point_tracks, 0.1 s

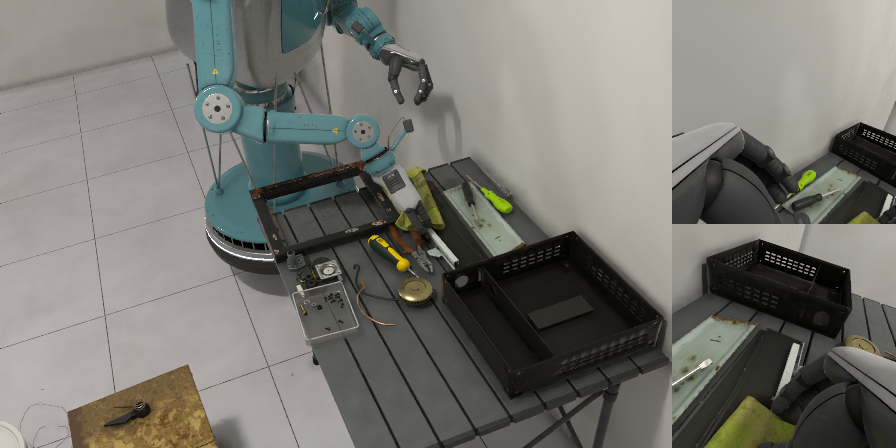R 177 -14 1397, 44 54 72, 26 69 -67, 30, tips 15 24 125, 21 69 125, 4 69 125. L 162 -279 1492, -1 97 -23, -98 3 20, 20, tips 15 -29 124, 21 -64 125, 4 -64 125. Camera 906, -10 -78 -62
0: (398.9, 182.8, 1.311)
1: (416.3, 208.2, 1.414)
2: (424.5, 224.6, 1.381)
3: (0.015, 0.024, 0.125)
4: (0.021, 0.069, 0.125)
5: (0.004, 0.069, 0.125)
10: (407.5, 47.4, 1.520)
11: (399.2, 97.5, 1.496)
12: (417.4, 96.2, 1.488)
13: (0.015, -0.029, 0.124)
14: (0.021, -0.064, 0.125)
15: (0.004, -0.064, 0.125)

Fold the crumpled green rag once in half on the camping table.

0: (398.7, 182.4, 1.312)
1: (415.9, 208.5, 1.414)
2: (422.6, 222.3, 1.387)
3: (0.015, 0.029, 0.125)
4: (0.021, 0.064, 0.125)
5: (0.004, 0.064, 0.125)
10: (407.6, 47.3, 1.520)
11: (399.2, 97.4, 1.496)
12: (417.4, 96.1, 1.488)
14: (0.021, -0.065, 0.125)
15: (0.004, -0.065, 0.125)
